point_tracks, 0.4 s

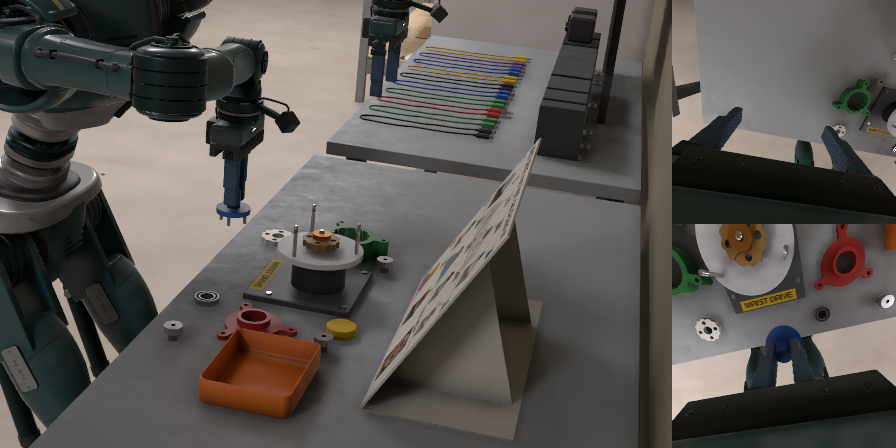R -154 -44 1663, -9 93 36, -26 33 -91, 19. L 86 -254 1967, -8 93 37, -27 33 -90, 110. Base. Camera 1540, 8 -93 -37
0: (237.8, 117.2, 1.620)
1: (237.7, 189.7, 1.681)
2: (228.9, 197.6, 1.645)
10: (389.6, 14.3, 1.923)
11: (374.5, 89.3, 1.908)
12: (391.2, 73.5, 2.026)
base: (0.000, 0.000, 0.000)

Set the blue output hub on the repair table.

0: (233.4, 168.5, 1.649)
1: (232.5, 238.8, 1.707)
2: (225.6, 245.7, 1.679)
10: (389.8, 14.4, 1.923)
11: (374.8, 89.4, 1.908)
12: (391.4, 73.6, 2.026)
